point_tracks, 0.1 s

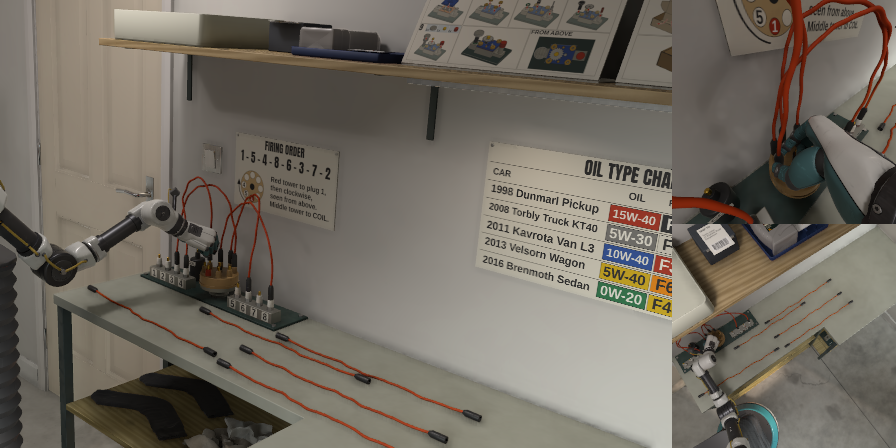R -382 83 2239, 8 63 78, 99 4 -13, 3, tips 17 34 124, 17 58 126, 7 45 62, -10 43 56, -22 42 50. Base. Camera 1595, 6 -97 -25
0: (199.6, 225.7, 2.146)
1: (204.7, 250.3, 2.240)
2: (212.0, 250.6, 2.237)
3: (0.017, 0.034, 0.124)
4: (0.017, 0.058, 0.126)
5: (0.007, 0.045, 0.062)
6: (-0.010, 0.043, 0.056)
7: (-0.022, 0.042, 0.050)
base: (0.000, 0.000, 0.000)

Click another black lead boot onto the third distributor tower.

0: (199.6, 227.1, 2.147)
1: (205.0, 251.8, 2.241)
2: (211.4, 252.1, 2.239)
3: (0.020, 0.060, 0.113)
4: (0.021, 0.031, 0.113)
5: (0.007, 0.045, 0.063)
